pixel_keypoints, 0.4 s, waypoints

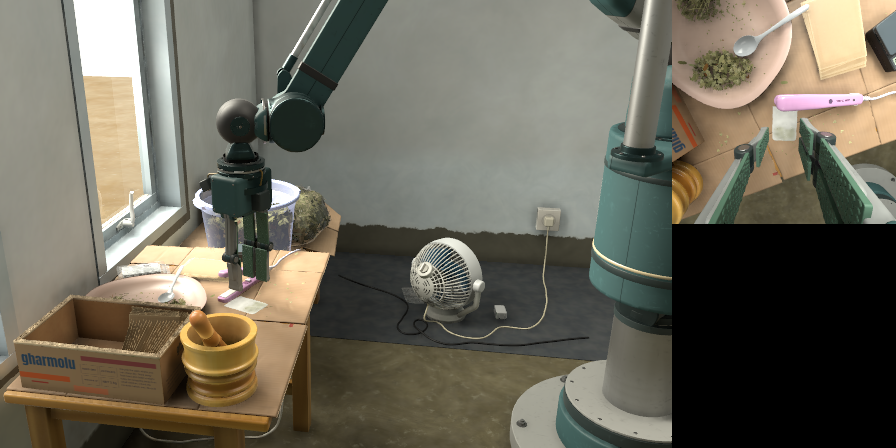R -179 97 1365, -1 94 35, 52 -30 80, 52. Camera 642, 0 -94 -35

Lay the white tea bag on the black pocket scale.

R408522513401613515421595510
